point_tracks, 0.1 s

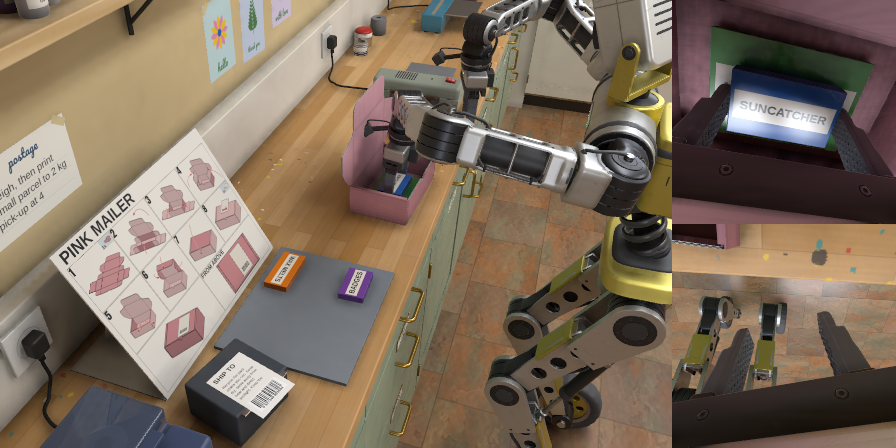R 317 -263 1532, 0 80 60, 6 -60 80, 60. L 141 -96 1511, -7 78 62, 40 -55 73, 89. Base. Camera 862, 0 -80 -60
0: (474.0, 66.1, 1.460)
1: (469.2, 121.4, 1.501)
2: (465.6, 106.0, 1.564)
10: (401.4, 138.6, 1.436)
11: (401.9, 171.1, 1.550)
12: (386.6, 194.3, 1.471)
base: (0.000, 0.000, 0.000)

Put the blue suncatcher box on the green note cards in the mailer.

0: (473.9, 66.2, 1.461)
1: (469.2, 121.4, 1.501)
2: (465.6, 106.1, 1.564)
10: (401.4, 138.6, 1.436)
11: (403.3, 168.9, 1.558)
12: (385.1, 196.6, 1.463)
